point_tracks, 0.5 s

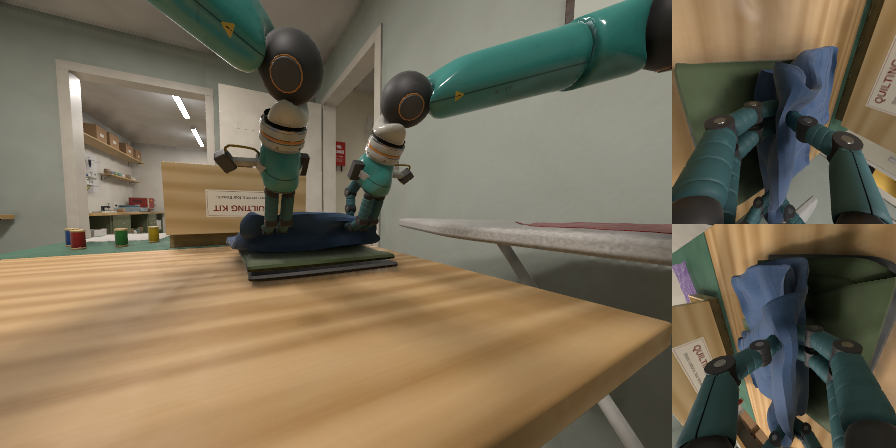R 34 -8 470, -28 72 64, 32 70 -64, 3, tips 0 -10 143, 12 10 145, -12 10 145. L -114 -6 401, -28 71 65, -33 -70 63, 2, tips 0 9 143, 12 -11 145, -12 -10 144. Base. Camera 110, 0 -100 -6
0: (373.6, 169.4, 0.394)
1: (349.1, 215.5, 0.477)
2: (353.1, 222.9, 0.463)
3: (0.000, -0.010, 0.143)
4: (0.012, 0.010, 0.145)
5: (-0.012, 0.010, 0.145)
10: (278.7, 159.9, 0.323)
11: (270.1, 215.5, 0.408)
12: (272.0, 224.1, 0.394)
13: (0.000, 0.009, 0.143)
14: (0.012, -0.011, 0.145)
15: (-0.012, -0.010, 0.144)
base: (0.000, 0.000, 0.000)

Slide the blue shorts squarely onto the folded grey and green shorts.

0: (388.9, 181.9, 0.363)
1: (359.1, 226.5, 0.450)
2: (362.9, 234.2, 0.438)
3: (0.000, 0.012, 0.130)
4: (0.012, -0.008, 0.136)
5: (-0.012, -0.009, 0.136)
10: (287.9, 175.2, 0.293)
11: (275.9, 228.7, 0.381)
12: (277.8, 237.9, 0.370)
13: (0.000, -0.012, 0.131)
14: (0.012, 0.008, 0.136)
15: (-0.012, 0.007, 0.136)
